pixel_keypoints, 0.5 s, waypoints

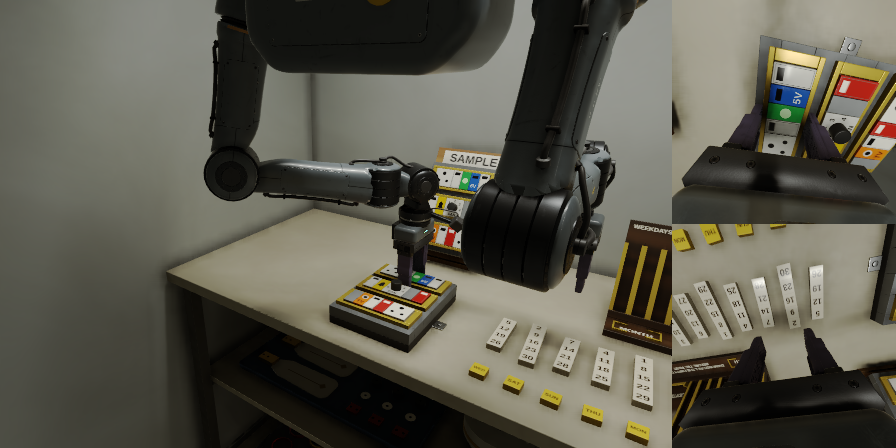R 393 96 781, 1 94 35, -82 -19 55, 55. L 165 111 967, 1 94 35, -58 29 -76, 58. Base. Camera 500, -1 -94 -35

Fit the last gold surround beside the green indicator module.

R732484500 L577496499564585494583562505 B500500500
